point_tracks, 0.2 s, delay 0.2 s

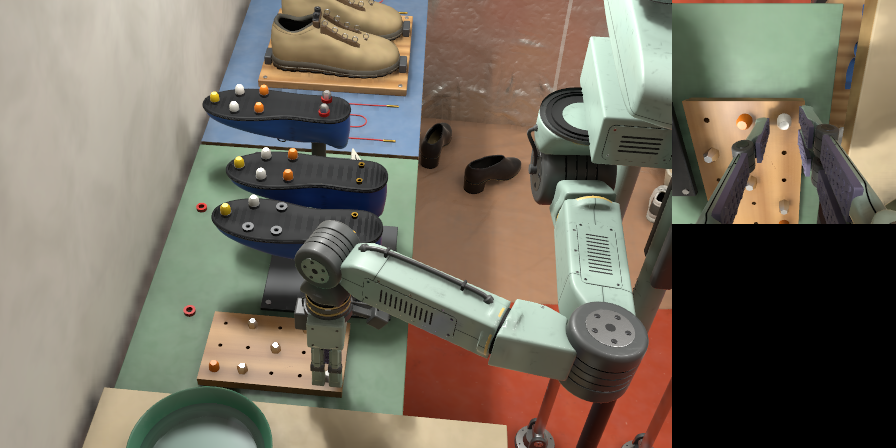R -11 216 1295, 0 72 70, -11 69 -71, 30. Base. Camera 1869, 0 -71 -70
0: (327.4, 314.1, 1.211)
1: (329.6, 351.4, 1.313)
2: (325.7, 378.1, 1.277)
base: (0.000, 0.000, 0.000)

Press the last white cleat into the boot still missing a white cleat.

0: (327.6, 319.1, 1.219)
1: (329.7, 355.8, 1.321)
2: (325.9, 382.5, 1.285)
